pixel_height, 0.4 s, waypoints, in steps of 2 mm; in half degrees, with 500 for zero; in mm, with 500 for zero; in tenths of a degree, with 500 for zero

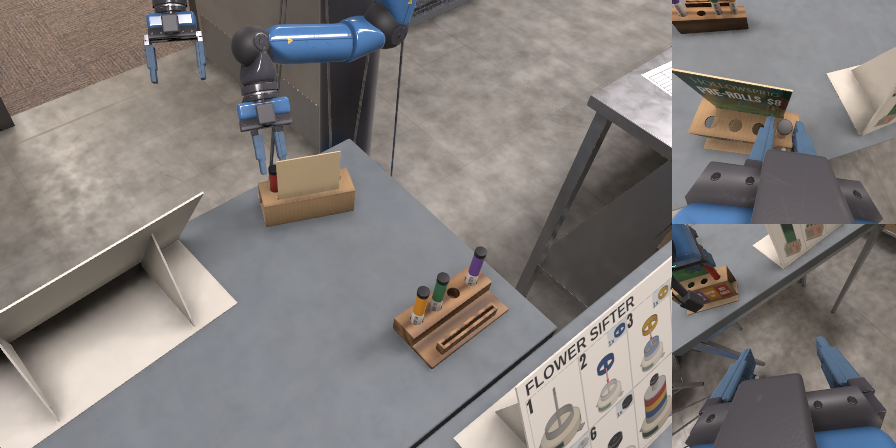R -307 811 1044, 11 70 -70, -99 0 -16, 88. L -97 837 812, 18 71 -68, -97 1 -25, 28. Base. Camera 1853, 2 78 63, 100 -2 0

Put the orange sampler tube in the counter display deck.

R178074521 L271142526500499500500 B500500500
